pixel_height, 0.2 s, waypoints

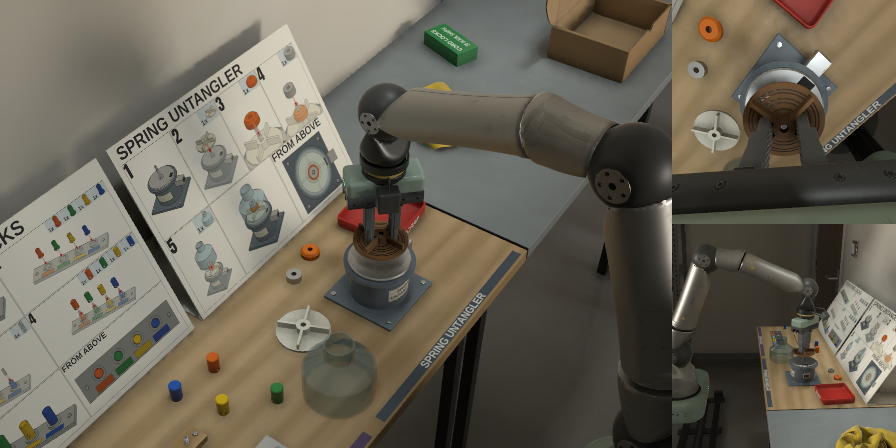R 68 999 1066, 0 100 0, 99 0 17, 24. Camera 1125, 0 68 74, 100 0 0

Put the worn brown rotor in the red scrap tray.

R381214147500496500476
